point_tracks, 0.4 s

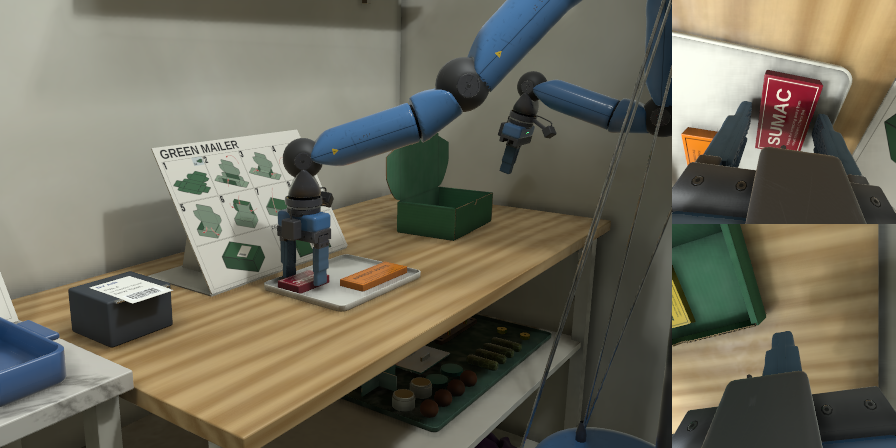R 454 -149 1837, -20 90 38, 61 -19 77, 0. L -60 96 1322, 0 97 24, -78 -15 61, 68. Base. Camera 1255, 0 -97 -24
0: (519.1, 124.1, 1.791)
1: (503.9, 167.7, 1.829)
2: (507.0, 166.7, 1.844)
10: (302.8, 212.2, 1.294)
11: (286.7, 268.9, 1.349)
12: (321.1, 277.6, 1.296)
base: (0.000, 0.000, 0.000)

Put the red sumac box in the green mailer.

0: (519.3, 124.0, 1.791)
1: (504.1, 167.6, 1.829)
2: (507.2, 166.7, 1.844)
10: (303.5, 215.2, 1.294)
11: (287.3, 271.7, 1.349)
12: (321.7, 280.6, 1.296)
